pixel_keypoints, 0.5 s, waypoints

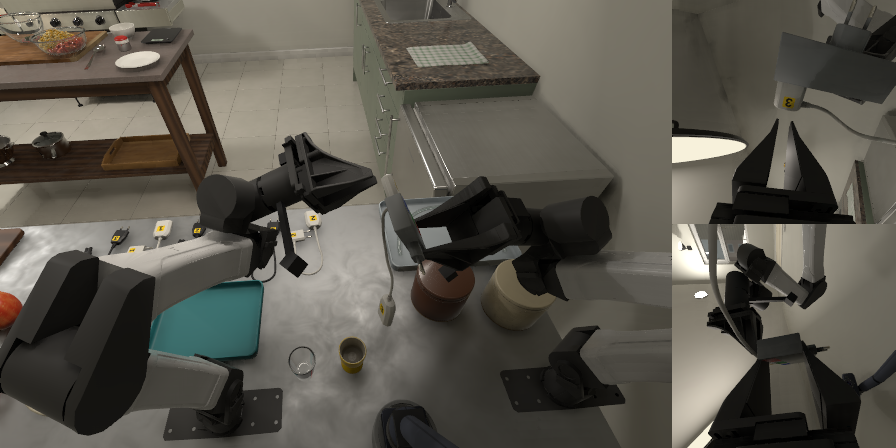R 114 22 457, -92 -3 -38, 17 86 -48, 43. L 39 -58 424, 90 -36 -26, 39 36 85, 15. Camera 640, -3 -67 -74

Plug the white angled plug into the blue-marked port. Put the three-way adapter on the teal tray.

R643523500574497495585547505 L461469500544428495537409495
